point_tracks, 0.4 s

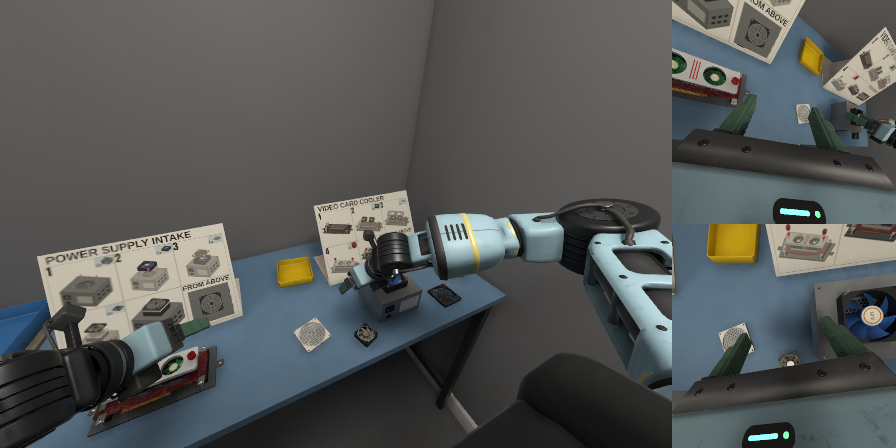R 65 167 639, -27 51 82, 86 -25 44, 98. L -276 202 401, 6 19 98, 85 -52 4, 73. Base. Camera 602, 0 -88 -48
0: (375.4, 267.1, 0.541)
1: (340.0, 289.4, 0.613)
2: (374.1, 274.4, 0.665)
10: (111.0, 364.7, 0.283)
11: (203.8, 321.5, 0.403)
12: (157.9, 350.0, 0.399)
base: (0.000, 0.000, 0.000)

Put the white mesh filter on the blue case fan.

0: (341.1, 283.9, 0.522)
1: (308.0, 307.6, 0.587)
2: (343.9, 288.2, 0.647)
10: (110.9, 364.6, 0.283)
11: (203.8, 321.4, 0.403)
12: (157.9, 349.8, 0.399)
